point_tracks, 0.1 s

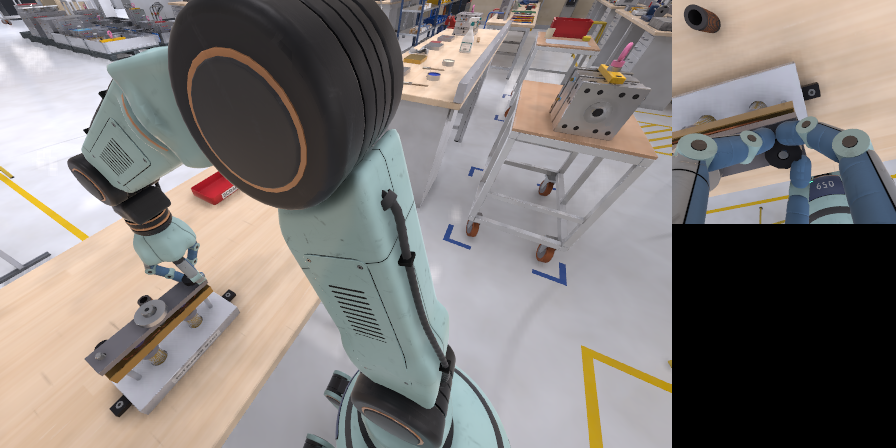R -304 106 534, -1 71 70, 97 -16 18, 20, tips 0 -17 143, 14 -6 141, -7 21 142. Base. Head -66 45. Camera 1467, 0 -71 -70
0: (161.0, 234.7, 0.450)
1: (177.7, 276.1, 0.530)
2: (198.3, 272.3, 0.537)
3: (0.000, -0.017, 0.143)
4: (0.014, -0.006, 0.141)
5: (-0.007, 0.021, 0.142)
base: (0.000, 0.000, 0.000)
head: (-1.156, 0.777)

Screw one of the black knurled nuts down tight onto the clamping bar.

0: (161.1, 234.8, 0.445)
1: (176.0, 276.0, 0.527)
2: (200.6, 273.2, 0.532)
3: (0.001, 0.011, 0.124)
4: (-0.026, 0.001, 0.113)
5: (0.016, -0.024, 0.104)
